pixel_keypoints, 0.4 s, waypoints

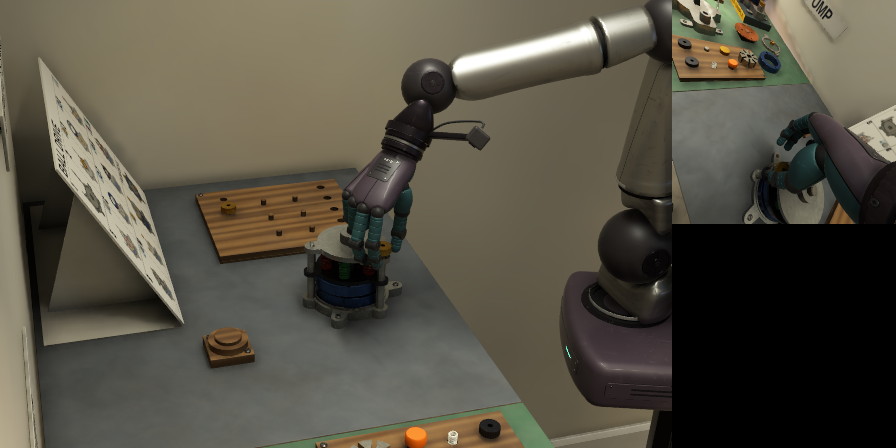R 63 39 1481, -2 88 48, -63 36 -69, 40, tips 15 14 125, 23 69 125, 6 69 125, -10 40 66, -22 39 59. Base. Camera 844, 3 -88 -48

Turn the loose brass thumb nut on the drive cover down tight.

R562406525567511521547530527t500512499i500499500m500500500r500500500l500500500 B500500501
